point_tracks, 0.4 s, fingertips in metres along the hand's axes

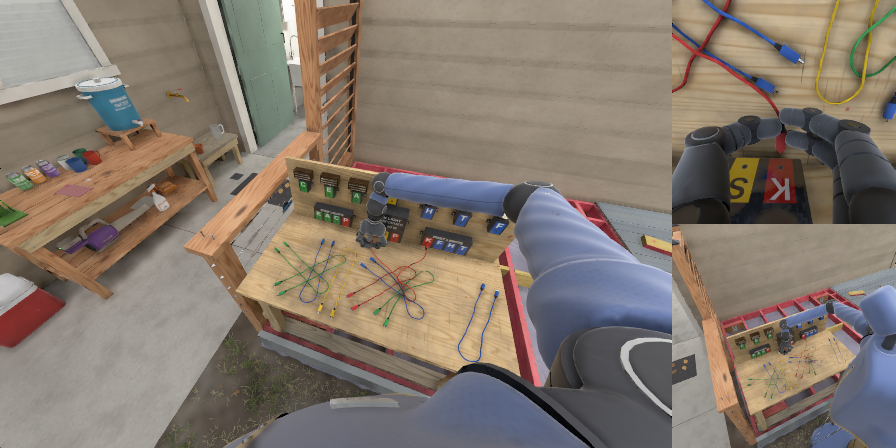R 162 104 1081, 1 66 75, -94 -25 24, 0, tips 0 -15 159, 15 4 160, -15 12 161. Camera 914, 0 -69 -72
0: (371.4, 228.6, 0.991)
1: (370.6, 245.1, 1.079)
2: (366.6, 243.9, 1.083)
3 thumb: (0.000, -0.015, 0.159)
4 index: (0.015, 0.004, 0.160)
5 middle: (-0.015, 0.012, 0.161)

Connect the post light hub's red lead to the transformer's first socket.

0: (371.7, 227.1, 0.996)
1: (370.9, 243.5, 1.085)
2: (366.9, 242.3, 1.090)
3 thumb: (0.000, -0.008, 0.155)
4 index: (0.015, -0.001, 0.157)
5 middle: (-0.015, 0.004, 0.157)
